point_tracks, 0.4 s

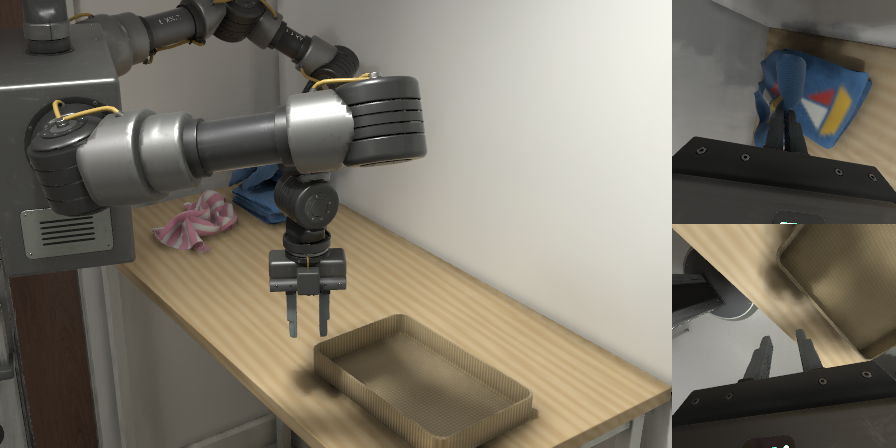R -42 155 1437, 0 91 40, 100 -3 6, 34. L -106 -166 2150, -37 50 78, 46 83 -31, 4. Base. Camera 867, 0 -91 -41
0: (306.2, 254.1, 1.388)
1: (289.5, 326.8, 1.435)
2: (325.1, 325.6, 1.438)
10: (306.5, 117.9, 2.056)
11: (290.2, 153.5, 2.147)
12: (285.5, 144.8, 2.154)
base: (0.000, 0.000, 0.000)

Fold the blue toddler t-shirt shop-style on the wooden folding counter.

0: (306.1, 254.1, 1.388)
1: (289.4, 326.8, 1.435)
2: (325.1, 325.6, 1.438)
10: (313.0, 132.2, 2.046)
11: (295.1, 165.1, 2.138)
12: (291.2, 157.6, 2.144)
